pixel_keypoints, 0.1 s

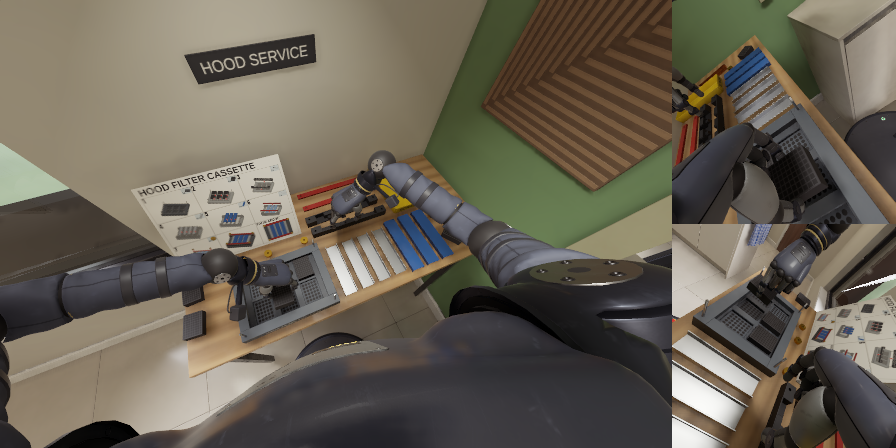R 29 -7 723, 0 53 85, -93 32 -20, 42, tips 15 8 124, 15 86 125, 6 44 74, -10 40 66, -22 39 60. L -155 194 640, -7 62 78, -93 24 -28, 33, tips 15 -14 124, 15 -78 125, 6 -45 63, -10 -43 56, -22 -42 50. Base. Head -18 58. Camera 748, 0 -53 -85

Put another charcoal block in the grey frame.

R509461500516492499500499501t500500499i500500500m500500500r500501499l500500500 L442576533442606531454600525t501485498i501515498m500500500r500501500l501500501 B500500500 E499500
